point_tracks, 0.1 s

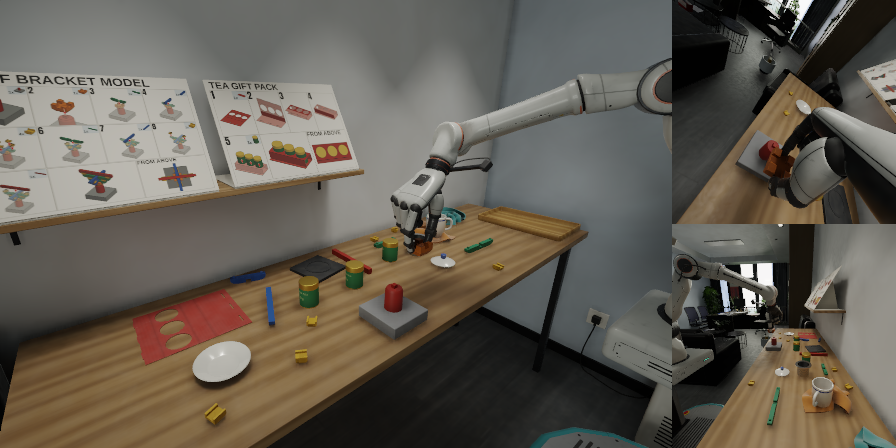R 219 51 865, 2 94 33, -80 21 -56, 25, tips 21 34 176, 22 97 178, 9 63 89, -14 60 80, -31 60 72. Base. Camera 536, -1 -94 -34
0: (421.1, 198.5, 0.826)
1: (423.5, 240.4, 0.878)
2: (412.1, 244.6, 0.853)
3: (0.021, 0.034, 0.176)
4: (0.022, 0.097, 0.178)
5: (0.009, 0.063, 0.089)
6: (-0.014, 0.060, 0.080)
7: (-0.031, 0.060, 0.072)
base: (0.000, 0.000, 0.000)

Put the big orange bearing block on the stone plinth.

0: (408.2, 208.3, 0.804)
1: (408.7, 251.6, 0.852)
2: (400.9, 254.5, 0.834)
3: (0.022, 0.051, 0.172)
4: (0.024, 0.080, 0.174)
5: (0.009, 0.063, 0.090)
7: (-0.030, 0.059, 0.073)
